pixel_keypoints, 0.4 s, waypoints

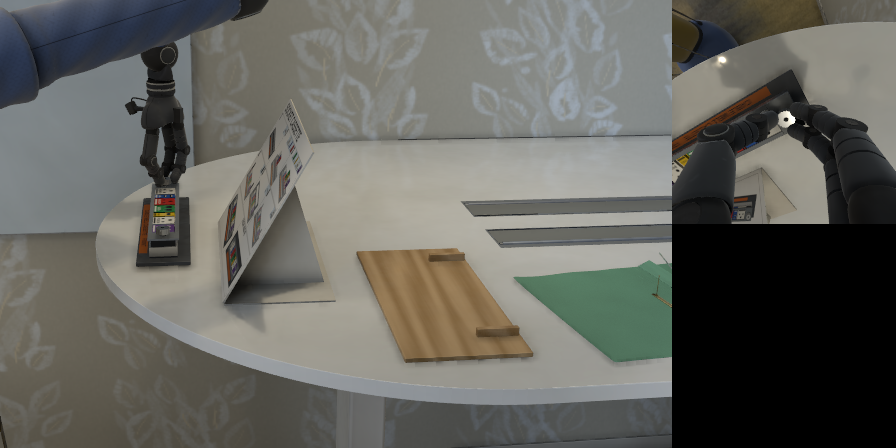R -370 -106 2144, -2 94 34, 42 -30 86, 12, tips 0 -19 175, 15 17 177, -15 16 177. Base. Camera 1728, 2 -95 -32

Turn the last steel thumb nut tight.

R327343500328428498331420502t500496500i500504500m500504500 B500500500
